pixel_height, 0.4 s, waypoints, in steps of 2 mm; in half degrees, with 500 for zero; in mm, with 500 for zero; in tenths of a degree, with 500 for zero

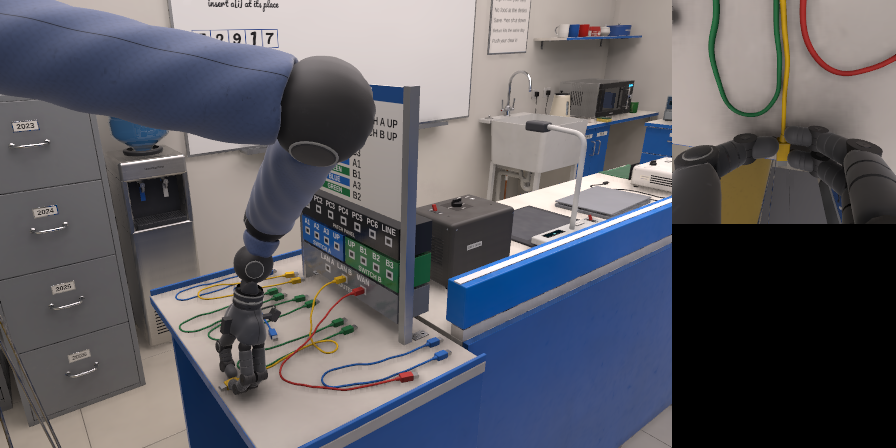R -224 658 863, -20 97 -11, 63 5 -78, 7, tips 0 -17 158, 15 9 159, -15 15 160. Base. Camera 1464, -1 34 94, 100 2 0

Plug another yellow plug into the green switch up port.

R235376410500500500493t500517491i500486493m500485492
